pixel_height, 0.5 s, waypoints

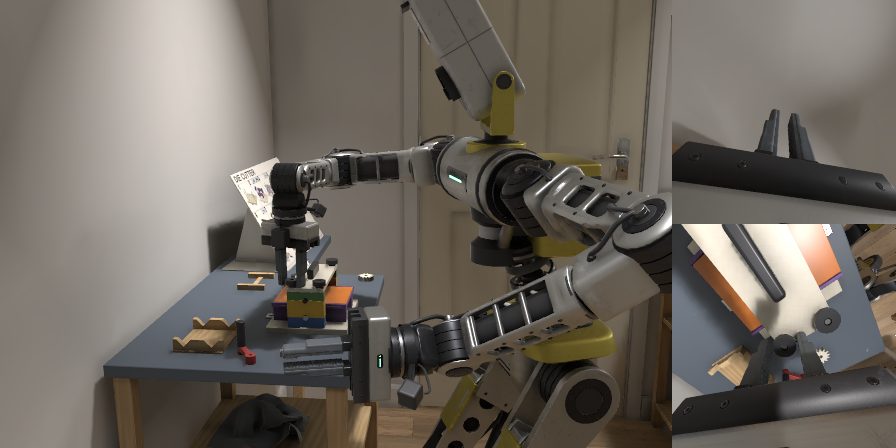R -100 399 1311, 0 100 0, 87 0 -49, 33. L -62 342 784, -99 0 -12, 0 -100 0, 13. Base. Camera 511, -1 21 98, 100 2 0

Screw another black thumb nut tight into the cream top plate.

R291279112500589500467 L292358169 B500500500
